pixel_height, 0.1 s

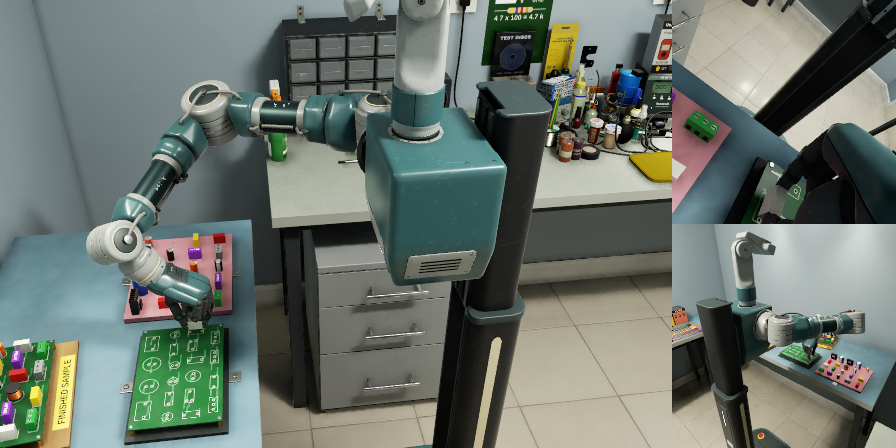R -264 840 917, 1 100 -1, 99 -1 13, 10, tips 15 29 124, 15 64 125, 6 45 63, -10 43 56, -22 42 51. Base. Camera 885, 0 56 83, 100 0 0

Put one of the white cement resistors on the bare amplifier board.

R194321040500500501490t501519494i503482494m500500500r500499500l500500500 B500500500
